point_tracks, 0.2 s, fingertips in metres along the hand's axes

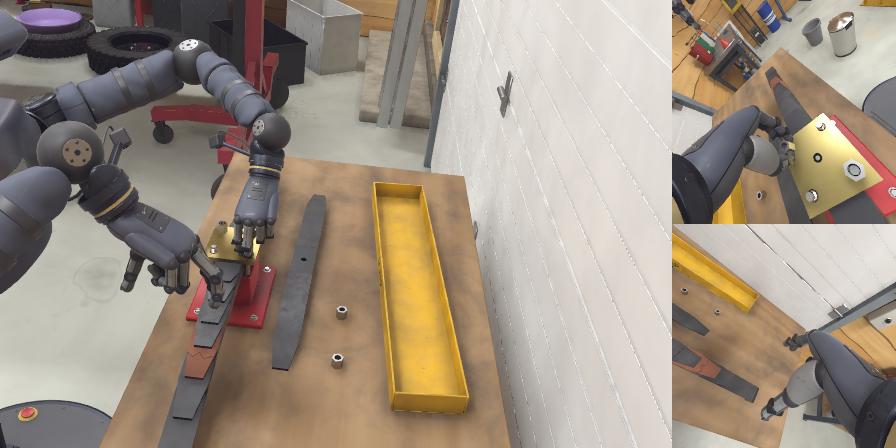R -217 87 902, -8 84 53, 99 12 -4, 96, tips 15 -12 123, 23 106 124, 6 106 125, -10 40 66, -21 39 60. L -168 44 1301, -8 84 54, 16 -53 84, 12, tips 15 -33 124, 24 -59 125, 5 -61 125, -9 -40 59, -21 -40 54. Base. Camera 892, 8 -84 -53
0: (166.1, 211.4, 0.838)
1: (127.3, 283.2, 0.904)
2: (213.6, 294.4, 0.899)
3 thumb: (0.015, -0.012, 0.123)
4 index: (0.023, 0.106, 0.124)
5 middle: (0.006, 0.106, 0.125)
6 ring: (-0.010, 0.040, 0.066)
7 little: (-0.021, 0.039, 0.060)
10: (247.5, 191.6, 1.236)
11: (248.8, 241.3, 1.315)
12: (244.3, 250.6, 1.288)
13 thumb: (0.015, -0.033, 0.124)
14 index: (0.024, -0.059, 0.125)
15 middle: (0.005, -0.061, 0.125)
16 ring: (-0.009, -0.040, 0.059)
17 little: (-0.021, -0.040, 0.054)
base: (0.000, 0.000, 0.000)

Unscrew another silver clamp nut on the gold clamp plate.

0: (166.1, 211.5, 0.837)
1: (127.3, 283.3, 0.904)
2: (213.7, 294.5, 0.899)
6 ring: (-0.010, 0.040, 0.067)
10: (247.4, 191.2, 1.236)
11: (245.5, 242.9, 1.308)
12: (247.2, 248.8, 1.292)
13 thumb: (0.017, -0.047, 0.119)
14 index: (0.023, -0.052, 0.123)
15 middle: (0.005, -0.053, 0.122)
16 ring: (-0.009, -0.040, 0.058)
17 little: (-0.021, -0.041, 0.052)
